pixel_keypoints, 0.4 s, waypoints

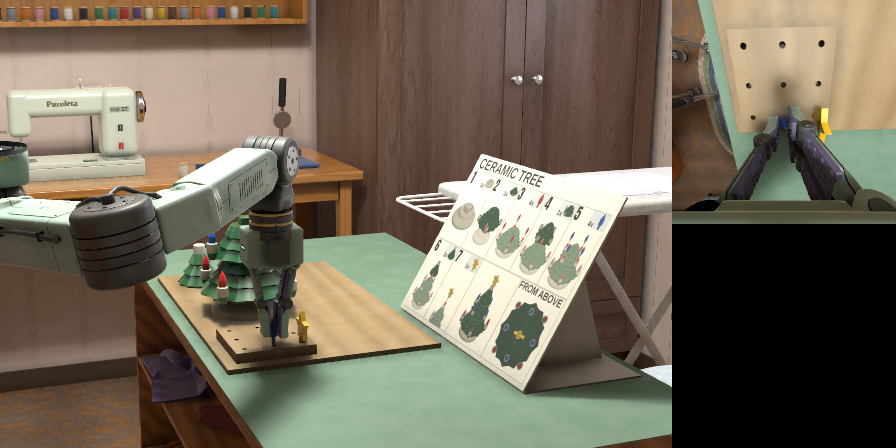R -94 148 1538, 1 98 22, 95 -7 31, 10. Base. Camera 535, 0 -98 -22

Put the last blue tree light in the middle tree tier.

R421404544417519544429516543
